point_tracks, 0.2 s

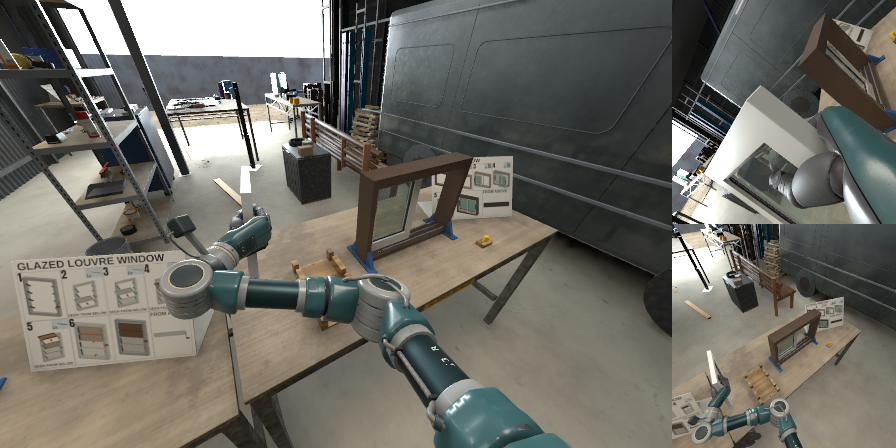R -205 -33 527, -37 -53 77, 93 -21 30, 0, tips 15 40 124, 21 53 125, 4 51 125, -13 50 121, -28 48 109. Base. Head -8 35. Camera 630, 0 -82 -58
0: (251.9, 238.3, 0.435)
1: (243.3, 209.7, 0.524)
2: (252.2, 208.1, 0.530)
3: (0.015, 0.040, 0.124)
4: (0.021, 0.053, 0.125)
5: (0.004, 0.051, 0.125)
6: (-0.013, 0.050, 0.121)
7: (-0.028, 0.048, 0.109)
base: (0.000, 0.000, 0.000)
head: (-0.141, 0.610)

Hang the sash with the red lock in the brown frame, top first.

0: (250.6, 238.3, 0.434)
1: (242.1, 209.3, 0.523)
2: (251.1, 207.7, 0.529)
3: (0.021, 0.081, 0.099)
4: (0.019, 0.032, 0.114)
5: (0.005, 0.037, 0.116)
6: (-0.012, 0.046, 0.119)
7: (-0.027, 0.048, 0.109)
base: (0.001, -0.006, 0.005)
head: (-0.140, 0.611)
